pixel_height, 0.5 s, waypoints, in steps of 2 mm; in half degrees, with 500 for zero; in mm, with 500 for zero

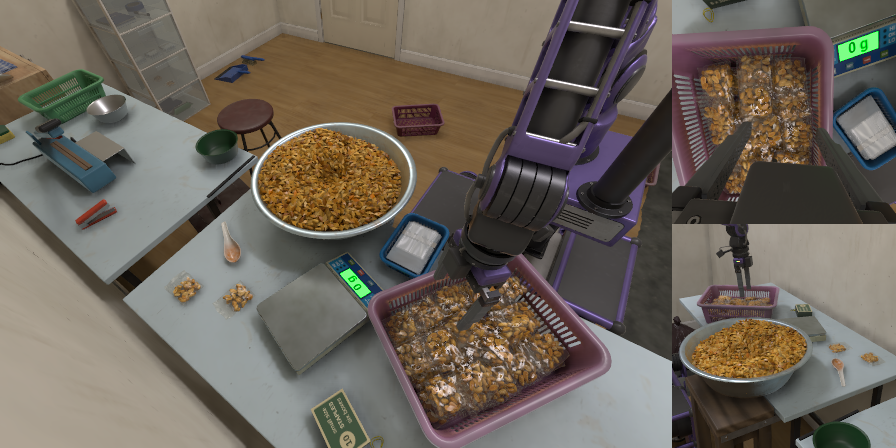R 155 499 229, -9 100 -2, -21 0 98, 80. Camera 1356, -6 78 62, 100 7 0

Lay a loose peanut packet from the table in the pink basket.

R336284425496506518500
